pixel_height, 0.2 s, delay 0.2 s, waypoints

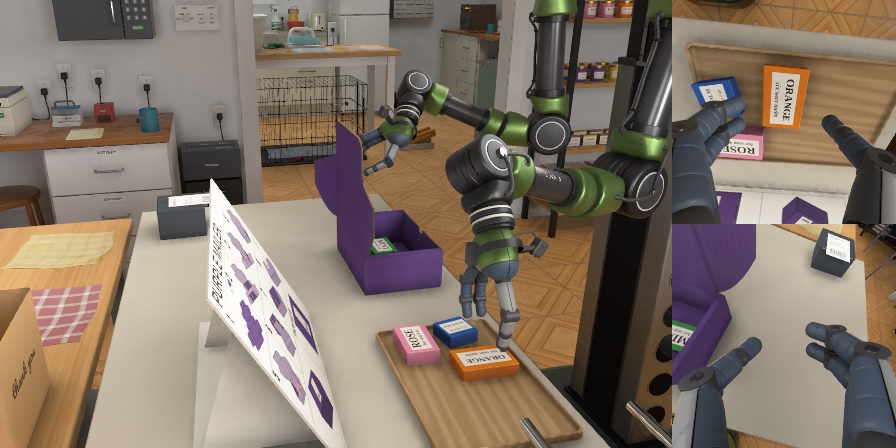R 59 383 1406, -75 61 -25, -50 -27 82, 44, tips 0 -32 146, 12 30 147, -12 30 147. L 221 462 787, 0 100 0, 21 0 -98, 78, tips 0 48 145, 12 -47 147, -12 -47 146. Base. Camera 545, 0 36 93, 100 1 0

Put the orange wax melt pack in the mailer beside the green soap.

R361163161500501499499t500500500i500499500m500499500 L482356025500500500493t500497500i500503500m500503500 B500500500
